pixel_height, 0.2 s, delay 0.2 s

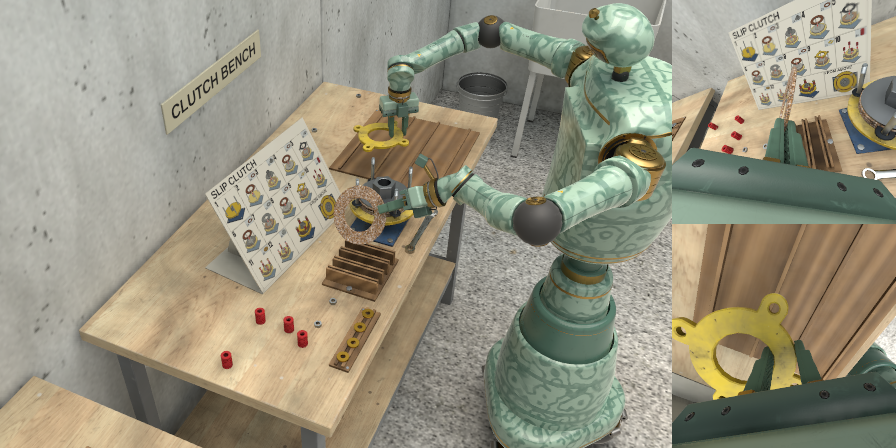R 184 1153 1865, 1 100 0, 97 -1 23, 30. L 112 1059 1359, -84 49 22, 49 52 70, 3. Base. Camera 1273, 0 63 78, 100 1 0

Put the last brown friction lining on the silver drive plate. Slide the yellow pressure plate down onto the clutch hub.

R403126144499467501470 L389196222479512523497 B500500500
